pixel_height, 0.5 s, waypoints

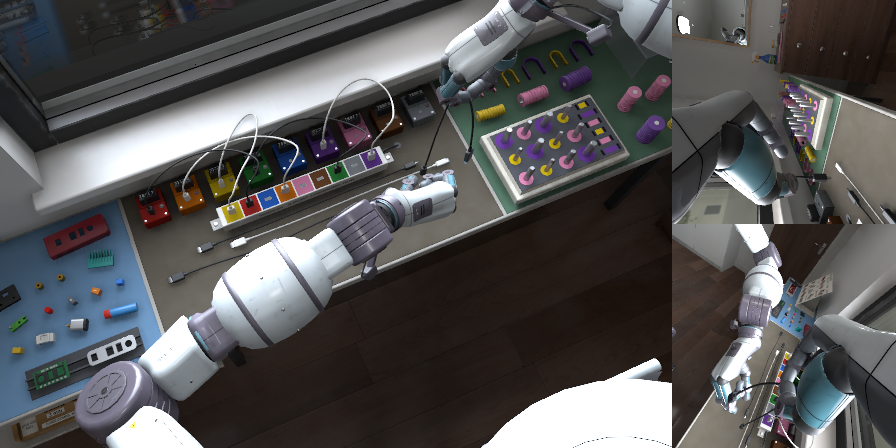R 200 876 560, 0 100 1, -92 0 -38, 0, tips 24 51 134, 28 67 136, 9 56 79. L 166 1120 530, 7 65 75, -99 16 -5, 14, tips 21 -34 153, 23 -82 155, 8 -55 93. Base. Camera 1299, 0 93 37, 100 0 0

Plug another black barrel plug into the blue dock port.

R466095424t501511494i502489494m499500500 L425180179500500500501t500500500i501500500m500500500 B500500500
